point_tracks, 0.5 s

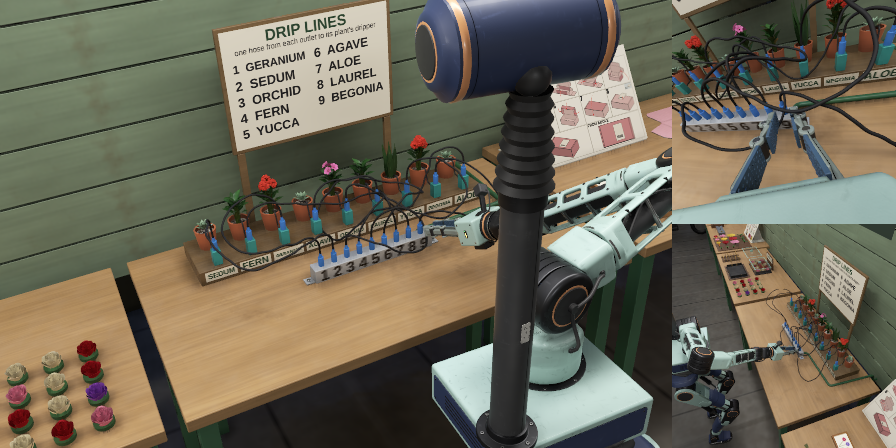R 242 10 1702, -54 3 84, 78 -37 51, 22. Base. Camera 984, -8 -85 -52
0: (469.5, 225.6, 1.601)
1: (428.8, 230.3, 1.692)
2: (441.0, 223.7, 1.713)
base: (0.000, 0.000, 0.000)

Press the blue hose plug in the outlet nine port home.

0: (467.1, 225.7, 1.608)
1: (426.7, 230.2, 1.698)
2: (438.9, 223.7, 1.719)
